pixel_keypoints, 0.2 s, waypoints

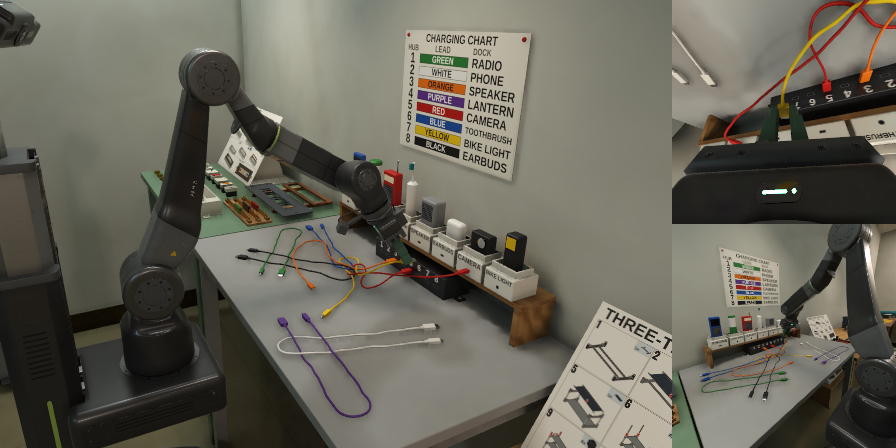R 159 75 1227, 50 77 40, -21 -34 92, 15. Base. Camera 610, 1 -93 -36

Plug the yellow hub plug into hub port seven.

R550501505575559520570554508 B500500500
